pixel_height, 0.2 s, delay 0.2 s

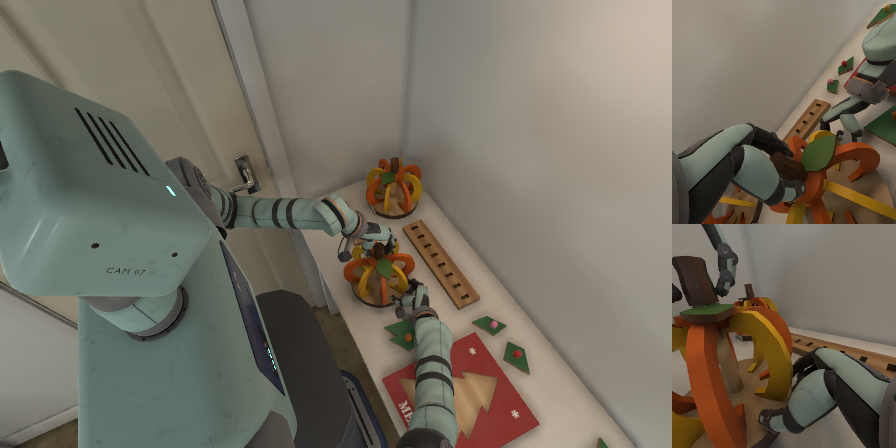R 85 906 437, -60 61 51, 64 -1 76, 27, tips 13 12 104, 13 67 105, 6 37 62. L 31 777 481, 0 100 -1, -96 0 -27, 29, tips 13 -19 104, 20 -60 105, 5 -60 105. Base. Camera 936, -8 80 59, 100 10 0

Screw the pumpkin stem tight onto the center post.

R399291024499500500502t492499500i498502500m500500499 L378251159501446500480t500493499i500504500m500505500
